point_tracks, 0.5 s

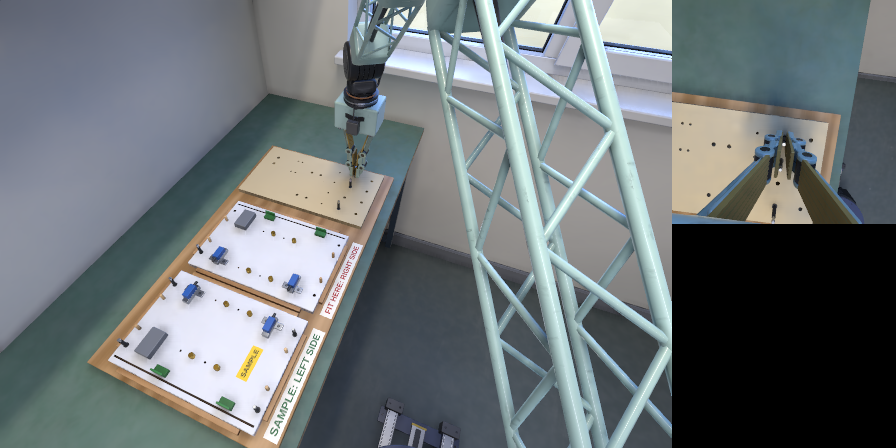R 64 -175 1025, 0 62 78, 92 30 -24, 6. Camera 750, 0 -63 -78
0: (357.2, 136.3, 0.931)
1: (351.3, 166.8, 1.028)
2: (358.9, 168.9, 1.022)

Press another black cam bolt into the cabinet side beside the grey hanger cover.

0: (325.9, 133.4, 0.882)
1: (323.7, 166.1, 0.978)
2: (329.8, 167.8, 0.973)
